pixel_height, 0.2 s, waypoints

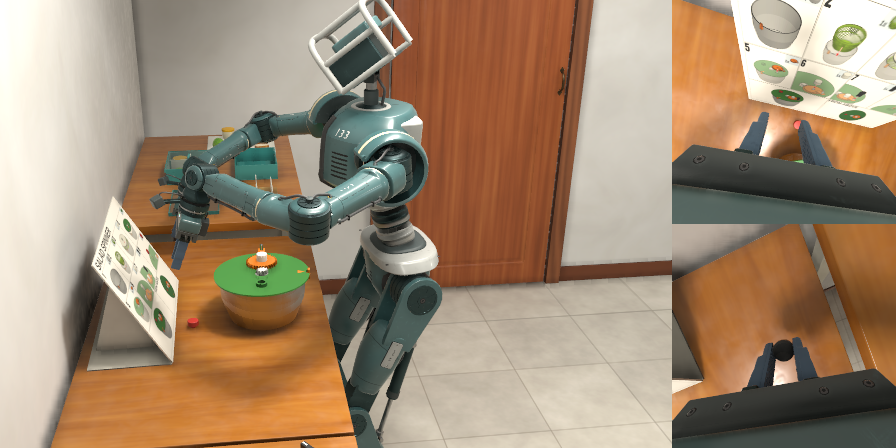R -471 932 2150, -34 94 1, 4 0 100, 25. L -368 786 1651, -34 94 -6, -17 0 99, 42. Base. Camera 1007, 0 39 92, 100 0 0

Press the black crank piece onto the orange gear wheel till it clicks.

R196225117500471500475 L176258220500502500500 B500500500
